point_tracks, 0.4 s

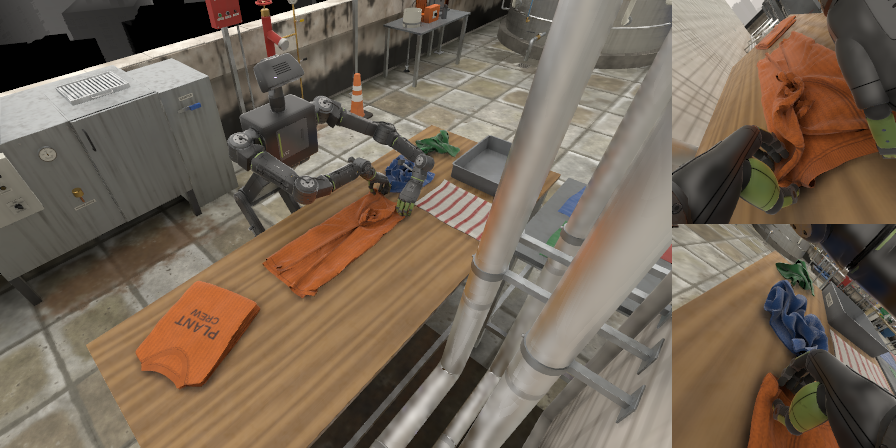R 194 -151 1754, 4 74 68, 82 -41 40, 22, tips 16 33 121, 21 67 124, 4 71 124, -13 71 122, -27 72 109. L 304 -66 1654, 3 73 68, 62 -55 56, 40, tips 15 -21 124, 21 -75 125, 4 -77 125, -13 -74 122, -27 -76 109. Base. Camera 1113, -4 -73 -68
0: (376.9, 170.0, 1.672)
1: (372.4, 192.7, 1.745)
2: (379.3, 189.4, 1.762)
3: (0.016, 0.033, 0.121)
4: (0.021, 0.067, 0.124)
5: (0.004, 0.071, 0.124)
6: (-0.013, 0.071, 0.122)
7: (-0.027, 0.072, 0.109)
10: (405.9, 186.8, 1.572)
11: (406.5, 204.7, 1.671)
12: (399.6, 211.7, 1.638)
13: (0.015, -0.021, 0.124)
14: (0.021, -0.075, 0.125)
15: (0.004, -0.077, 0.125)
16: (-0.013, -0.074, 0.122)
17: (-0.027, -0.076, 0.109)
base: (0.000, 0.000, 0.000)

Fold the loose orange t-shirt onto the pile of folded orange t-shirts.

0: (376.8, 170.2, 1.673)
1: (371.8, 193.3, 1.745)
2: (379.8, 189.4, 1.764)
3: (0.015, 0.025, 0.124)
4: (0.021, 0.070, 0.125)
5: (0.004, 0.071, 0.125)
6: (-0.012, 0.069, 0.122)
7: (-0.028, 0.072, 0.109)
10: (405.9, 186.9, 1.573)
11: (405.2, 206.2, 1.665)
12: (401.1, 210.3, 1.646)
13: (0.016, -0.039, 0.120)
14: (0.021, -0.064, 0.124)
15: (0.004, -0.071, 0.124)
16: (-0.013, -0.069, 0.122)
17: (-0.027, -0.071, 0.109)
